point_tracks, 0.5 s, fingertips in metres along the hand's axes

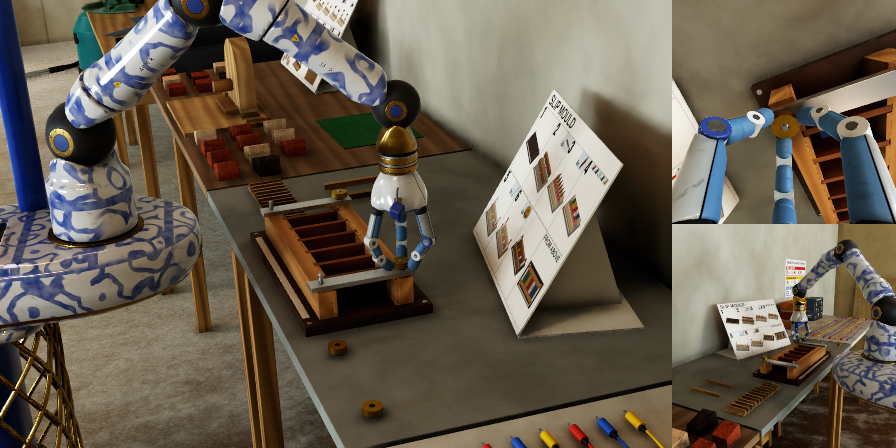R 103 55 1708, 5 93 37, -82 -17 54, 28, tips 0 -20 147, 20 11 146, -19 11 147. Base. Camera 1638, -7 -93 -37
0: (397.8, 186.2, 1.663)
1: (413.4, 260.3, 1.695)
2: (387.6, 254.7, 1.721)
3 thumb: (0.000, -0.020, 0.147)
4 index: (0.020, 0.011, 0.146)
5 middle: (-0.019, 0.011, 0.147)
base: (0.000, 0.000, 0.000)

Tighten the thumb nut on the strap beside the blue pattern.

0: (397.5, 186.7, 1.662)
1: (399.9, 261.5, 1.694)
2: (400.6, 254.4, 1.720)
3 thumb: (0.000, 0.001, 0.134)
4 index: (-0.007, -0.003, 0.129)
5 middle: (0.007, -0.005, 0.129)
